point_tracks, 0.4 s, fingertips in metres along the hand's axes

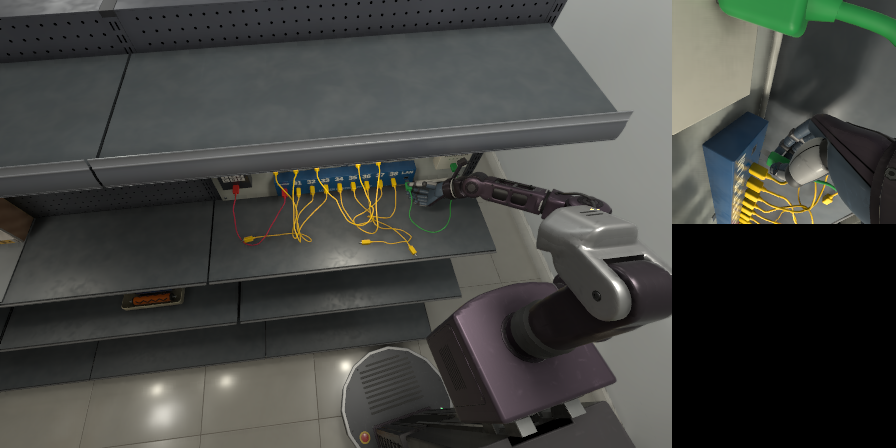R 239 -119 1067, -95 -24 21, 8 46 88, 7, tips 13 30 104, 18 50 105, 3 50 106, -11 44 102, -23 46 92. Base. Camera 2001, -1 -50 -87
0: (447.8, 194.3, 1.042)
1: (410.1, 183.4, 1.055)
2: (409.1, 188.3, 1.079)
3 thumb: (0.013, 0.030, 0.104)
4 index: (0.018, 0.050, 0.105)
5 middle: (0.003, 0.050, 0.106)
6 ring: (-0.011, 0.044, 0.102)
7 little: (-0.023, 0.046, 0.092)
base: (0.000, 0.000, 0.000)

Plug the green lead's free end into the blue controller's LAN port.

0: (447.4, 191.6, 1.043)
1: (409.4, 182.1, 1.062)
2: (408.8, 185.6, 1.079)
3 thumb: (0.016, 0.053, 0.094)
4 index: (0.016, 0.034, 0.098)
5 middle: (0.004, 0.041, 0.101)
